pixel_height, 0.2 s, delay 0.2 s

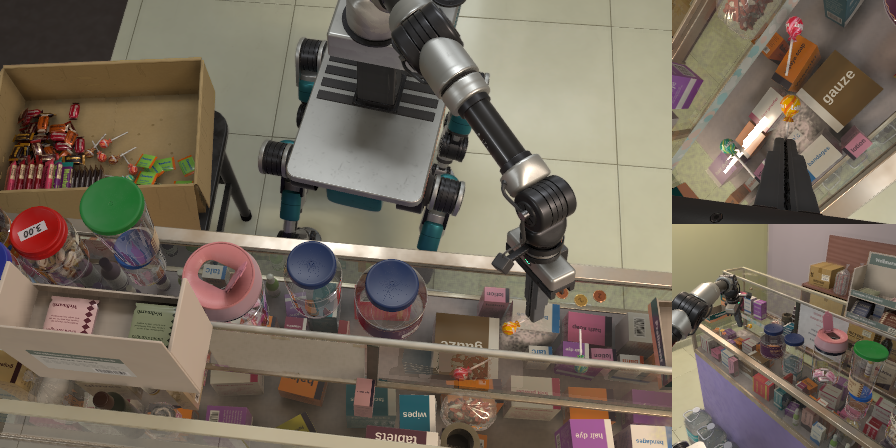R 312 1348 470, 9 95 -31, -43 32 84, 2. Camera 1411, -3 90 43, 100 3 0

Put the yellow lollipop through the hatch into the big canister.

R534308071500501500498
